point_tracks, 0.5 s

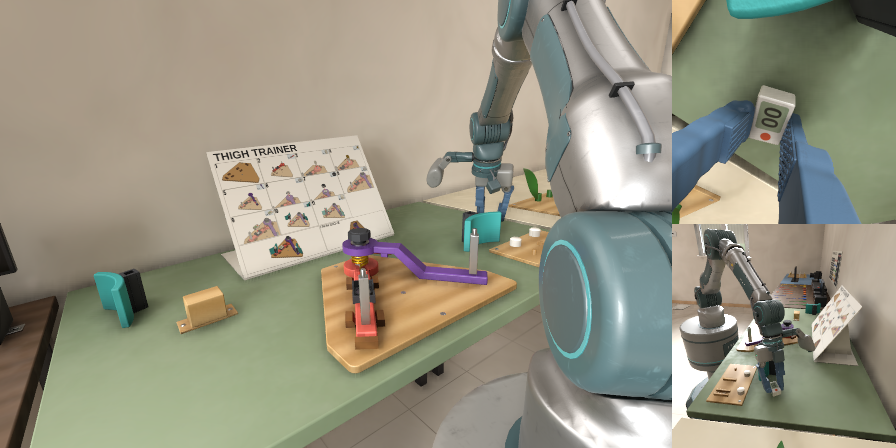R 398 -20 938, 18 82 54, -90 -8 42, 28. Base. Camera 321, -7 -95 -29
0: (485.2, 175.6, 0.872)
1: (492.7, 216.1, 0.927)
2: (473.3, 214.8, 0.948)
base: (0.000, 0.000, 0.000)

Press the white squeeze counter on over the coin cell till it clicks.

0: (474.4, 144.8, 0.803)
1: (476.9, 190.3, 0.864)
2: (468.3, 190.0, 0.872)
